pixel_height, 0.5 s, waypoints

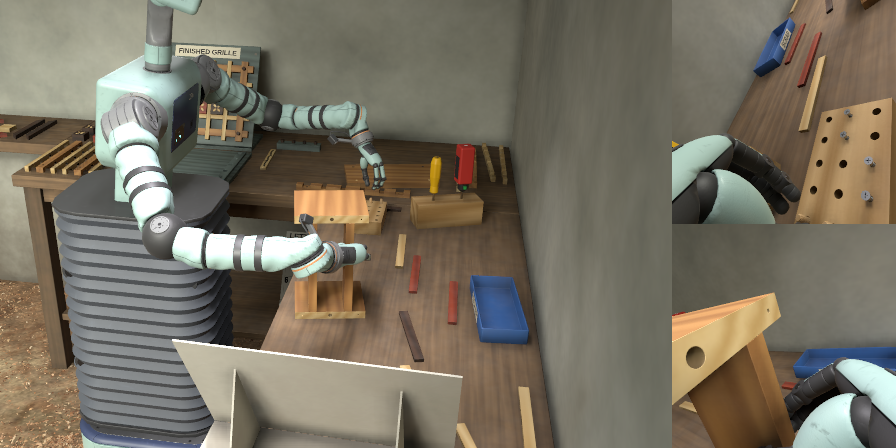R 43 738 1485, -5 50 87, 100 0 6, 14, tips 13 25 104, 18 51 106, 4 51 105. L 115 797 2052, 1 100 -1, -66 1 75, 18, tips 13 -24 104, 18 -54 106, 4 -55 105. Base. Camera 893, 1 41 91, 100 -2 0

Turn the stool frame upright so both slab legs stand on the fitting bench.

R349249159494500499486t502522492i499484494m500493497 L370183095500500500501t500500500i500500500m500500500 B500500500
